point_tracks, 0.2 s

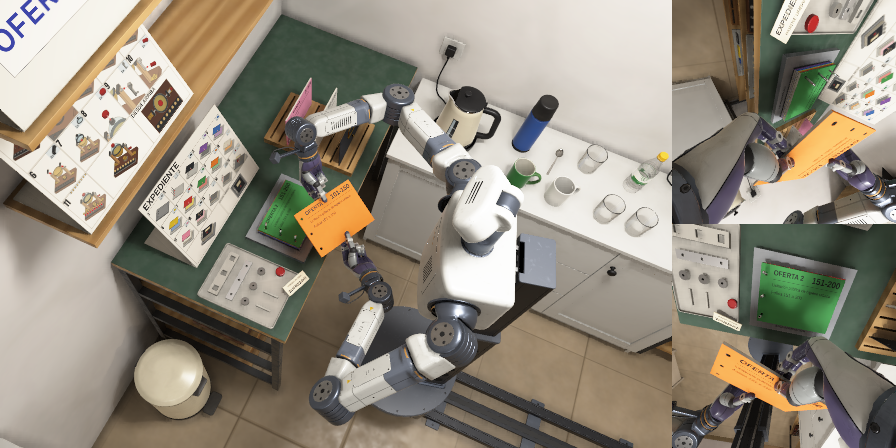R -41 -74 1695, 54 84 7, -33 13 93, 1, tips 14 38 124, 23 54 125, 6 54 125, -10 43 56, -22 42 51. L 31 37 1705, -25 -97 6, 32 -14 -94, 0, tips 15 -37 124, 25 -50 126, 6 -51 125, -10 -40 59, -21 -40 54. Camera 1703, 10 -45 -89
0: (299.6, 164.1, 1.687)
1: (322.4, 197.6, 1.685)
2: (320.2, 198.8, 1.705)
3: (0.014, 0.038, 0.124)
4: (0.023, 0.054, 0.125)
5: (0.006, 0.054, 0.125)
6: (-0.010, 0.043, 0.056)
7: (-0.022, 0.042, 0.051)
10: (355.4, 274.1, 1.697)
11: (346.4, 234.9, 1.695)
12: (344.2, 235.7, 1.714)
13: (0.015, -0.037, 0.124)
14: (0.025, -0.050, 0.126)
15: (0.006, -0.051, 0.125)
16: (-0.010, -0.040, 0.059)
17: (-0.021, -0.040, 0.054)

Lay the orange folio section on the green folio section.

0: (299.6, 164.1, 1.687)
1: (322.7, 197.4, 1.682)
2: (319.9, 198.9, 1.708)
3: (0.014, 0.035, 0.124)
4: (0.023, 0.058, 0.125)
5: (0.006, 0.058, 0.125)
7: (-0.021, 0.042, 0.051)
10: (355.4, 274.1, 1.697)
11: (346.5, 234.9, 1.695)
12: (344.2, 235.7, 1.714)
13: (0.021, -0.080, 0.098)
14: (0.016, -0.027, 0.113)
15: (0.004, -0.031, 0.112)
16: (-0.010, -0.040, 0.058)
17: (-0.021, -0.041, 0.052)
